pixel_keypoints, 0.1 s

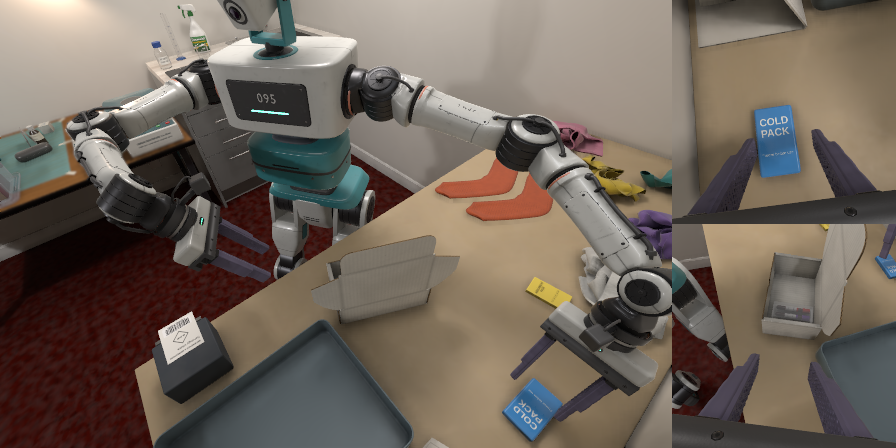R -153 77 619, 64 45 63, 20 69 -70, 62. L 366 300 536, -24 81 53, -57 -56 60, 70. Base. Camera 676, -8 -70 -71

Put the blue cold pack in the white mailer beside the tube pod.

R374517500 L746703516679727513728796513 B500500500
